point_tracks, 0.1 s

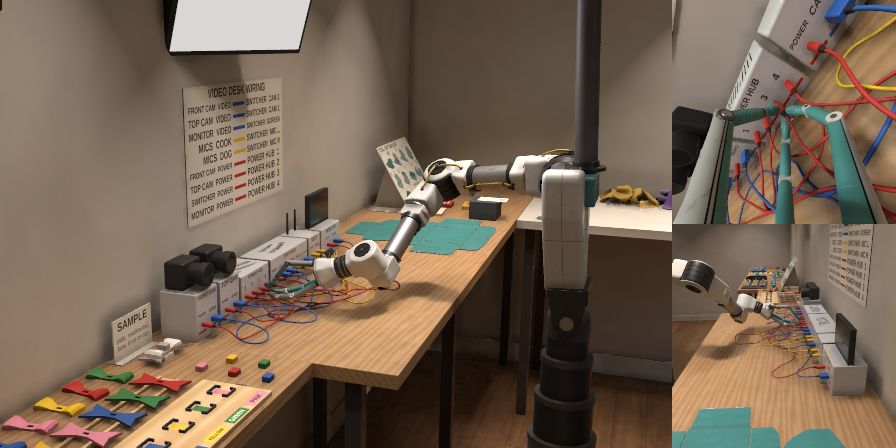R -173 181 2264, -88 31 35, 36 93 10, 7, tips 0 -13 200, 8 5 201, -4 6 200. Base. Camera 717, 0 -98 -22
0: (310.0, 276.7, 2.222)
1: (269.6, 284.9, 2.263)
2: (273.4, 294.1, 2.265)
3: (0.000, -0.013, 0.200)
4: (0.008, 0.005, 0.201)
5: (-0.004, 0.006, 0.200)
base: (0.000, 0.000, 0.000)

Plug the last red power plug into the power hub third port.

0: (309.2, 276.4, 2.223)
1: (269.4, 285.7, 2.264)
2: (272.1, 292.5, 2.266)
3: (0.000, -0.010, 0.199)
4: (0.002, -0.006, 0.197)
5: (-0.001, -0.003, 0.197)
